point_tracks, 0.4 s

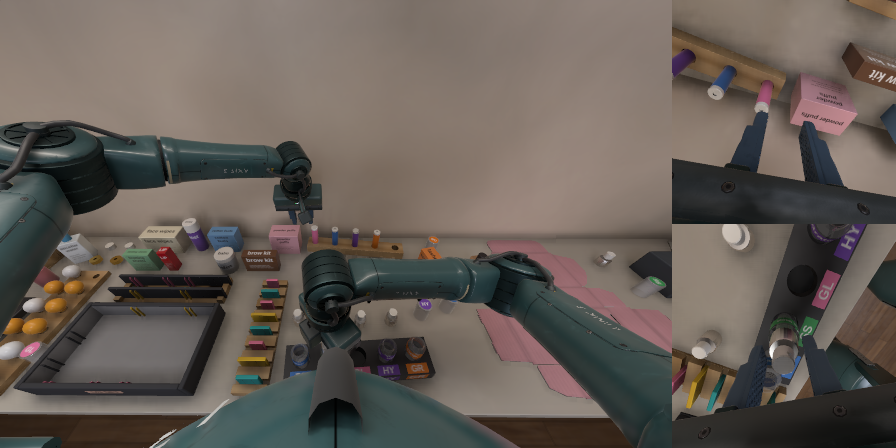R -13 227 428, -1 75 67, 60 54 -59, 36. L -92 -14 617, -3 52 85, -100 4 -6, 33. Base. Head 0 41. Camera 1404, 0 -75 -66
0: (327.0, 311.3, 0.348)
1: (319.8, 329.7, 0.444)
2: (337.0, 354.9, 0.411)
10: (296.6, 190.0, 0.515)
11: (292.0, 218.4, 0.616)
12: (311.3, 217.7, 0.619)
base: (0.000, 0.000, 0.000)
head: (-0.001, 0.722)

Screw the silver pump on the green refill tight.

0: (326.8, 308.7, 0.344)
1: (315.9, 338.2, 0.426)
2: (339.6, 342.0, 0.421)
10: (296.6, 190.0, 0.515)
11: (292.1, 218.4, 0.616)
12: (311.3, 217.8, 0.619)
